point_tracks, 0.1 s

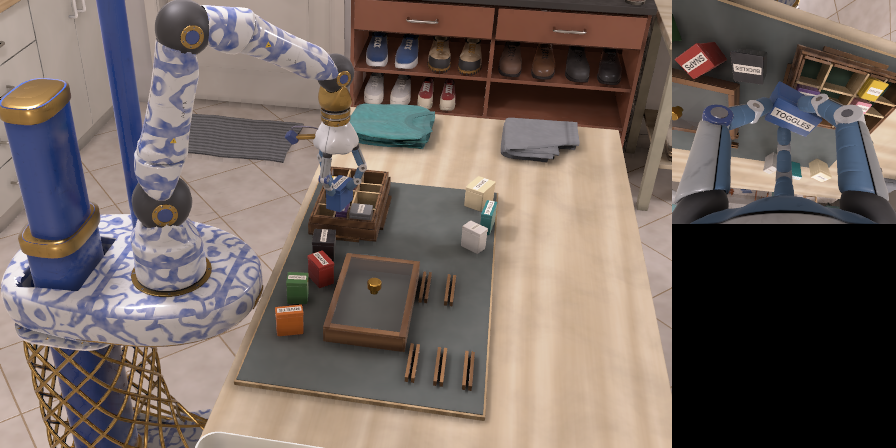R 1 -83 1727, 1 84 55, 45 -49 74, 36, tips 0 -23 146, 23 13 146, -24 14 146. Base. Camera 1038, 0 -83 -55
0: (334.8, 132.4, 1.661)
1: (329.4, 189.5, 1.706)
2: (341.3, 177.5, 1.748)
3: (0.000, -0.023, 0.146)
4: (0.023, 0.013, 0.146)
5: (-0.024, 0.014, 0.146)
base: (0.000, 0.000, 0.000)

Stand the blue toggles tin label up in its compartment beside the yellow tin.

0: (330.8, 119.9, 1.709)
1: (328.8, 174.3, 1.759)
2: (334.2, 165.2, 1.792)
3: (0.000, -0.018, 0.144)
4: (0.010, 0.008, 0.141)
5: (-0.010, 0.010, 0.141)
